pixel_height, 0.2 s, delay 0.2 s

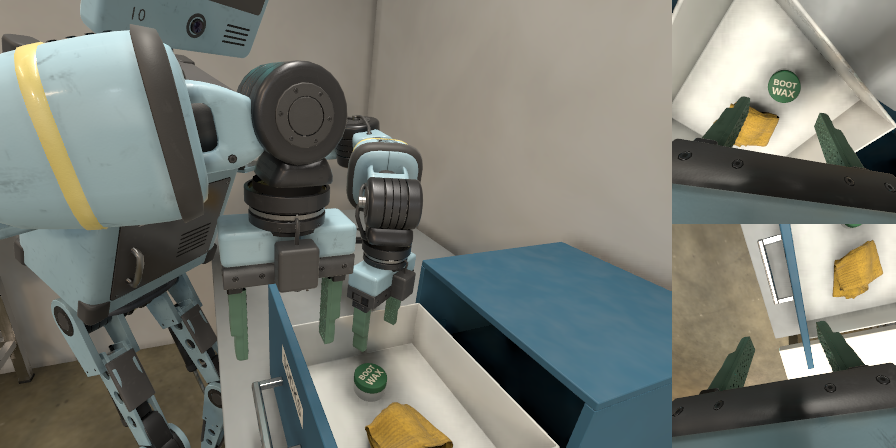R -36 228 276, -1 100 0, 94 1 34, 73. L 83 353 454, 0 100 0, 64 0 77, 76. Base. Camera 500, 2 37 93, 100 -5 0

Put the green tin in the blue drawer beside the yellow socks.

R285335272 L390279234500500500500 B500500500
